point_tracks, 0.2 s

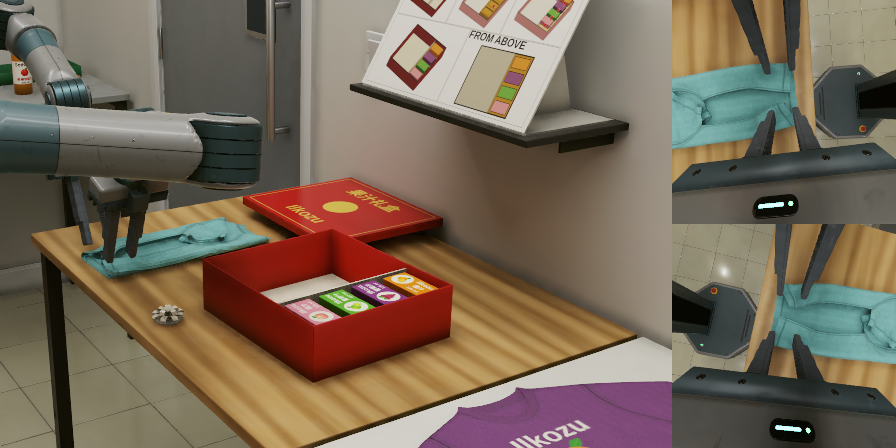R -386 50 1846, -23 78 58, 79 -19 58, 33. L -442 24 1920, 20 98 5, -79 19 -59, 32. Base. Camera 714, 2 -94 -33
0: (126.5, 197.3, 1.777)
1: (105.0, 254.0, 1.831)
2: (132.1, 247.7, 1.862)
10: (83.2, 172.5, 1.914)
11: (83.8, 238.7, 1.904)
12: (109.8, 233.2, 1.935)
base: (0.000, 0.000, 0.000)

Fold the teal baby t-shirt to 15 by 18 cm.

0: (127.5, 200.6, 1.780)
1: (106.0, 257.1, 1.834)
2: (133.1, 250.8, 1.864)
10: (84.1, 175.2, 1.917)
11: (84.6, 241.4, 1.907)
12: (110.6, 235.8, 1.938)
